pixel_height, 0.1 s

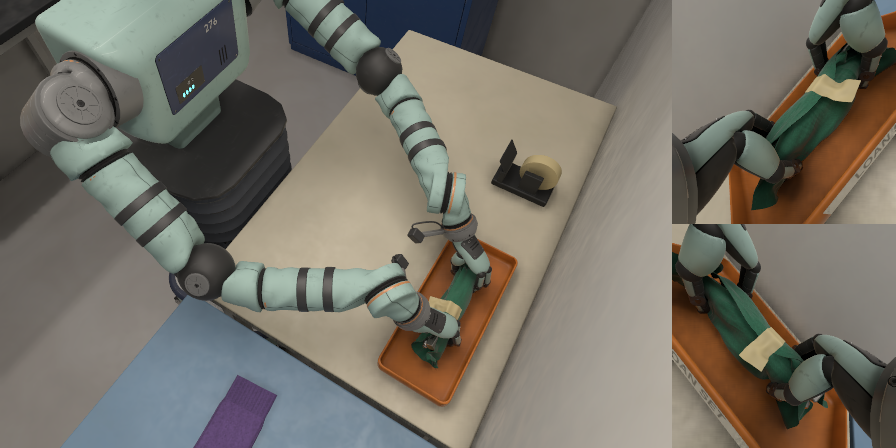R 180 867 295, 7 100 6, 93 -4 -36, 16, tips 14 25 104, 18 56 106, 4 52 105. L 246 867 401, -3 100 -9, -73 4 68, 17, tips 14 -23 104, 18 -55 106, 4 -50 105. Base. Camera 883, -1 85 52, 100 1 0

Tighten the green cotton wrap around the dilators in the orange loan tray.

R436333016502500504507t499495500i500502499m500506500 L464280015503500503507t499504501i500497500m500492501 B500500500
